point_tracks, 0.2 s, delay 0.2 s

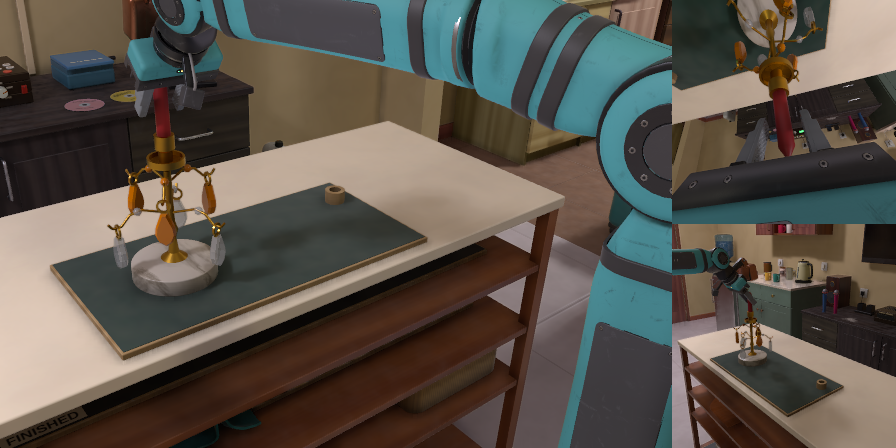R -244 -168 1001, -38 44 81, -81 26 -52, 44. Camera 615, 3 -88 -47
0: (177.3, 47.4, 0.904)
1: (181.0, 98.3, 1.018)
2: (137.4, 106.1, 0.985)

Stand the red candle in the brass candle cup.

0: (190.2, 29.7, 0.868)
1: (192.5, 84.7, 0.982)
2: (147.7, 92.2, 0.948)
